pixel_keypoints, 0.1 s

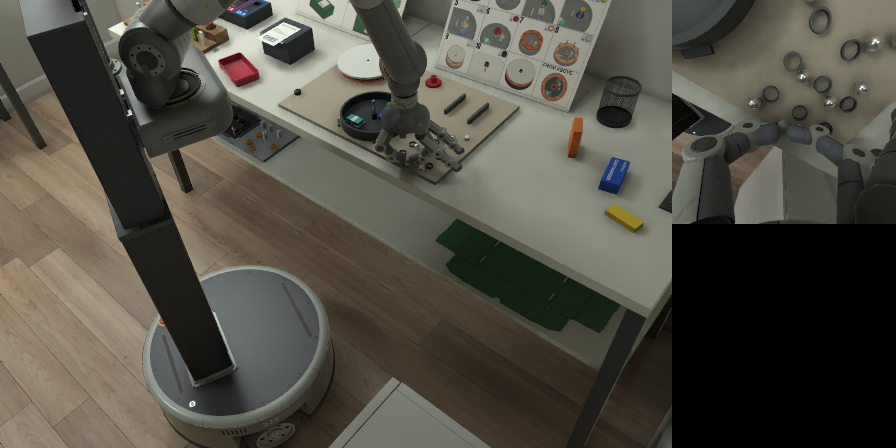R 178 -158 1493, 12 69 72, 98 5 -22, 5, tips 0 -16 158, 30 125 157, 0 13 161, -30 122 159. Base. Camera 1847, -9 -69 -72

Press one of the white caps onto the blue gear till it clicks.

R568346500566404500573404501t500503497i500495504m500493495r500497502
